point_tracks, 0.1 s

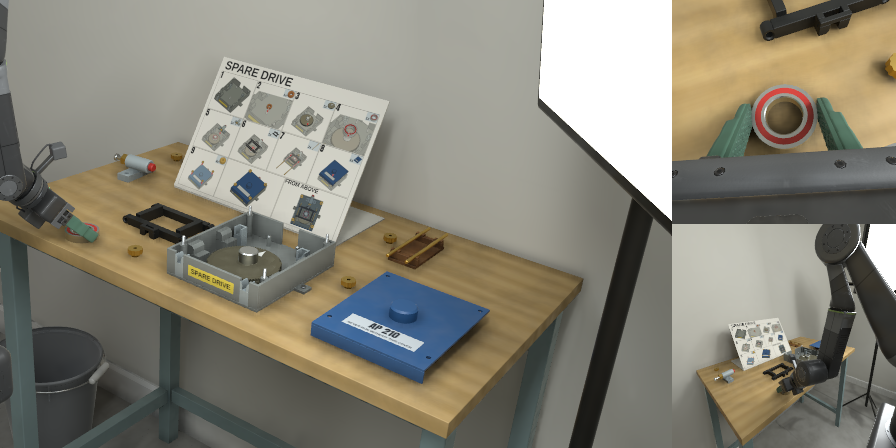R -474 7 1592, 46 49 74, 66 36 -66, 61. Base. Camera 716, 9 -91 -41
0: (33.3, 193.5, 1.504)
1: (70.0, 219.1, 1.619)
2: (90.4, 235.1, 1.565)
base: (0.000, 0.000, 0.000)

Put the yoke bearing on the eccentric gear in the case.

0: (32.8, 188.0, 1.500)
1: (70.9, 215.0, 1.612)
2: (88.8, 228.9, 1.565)
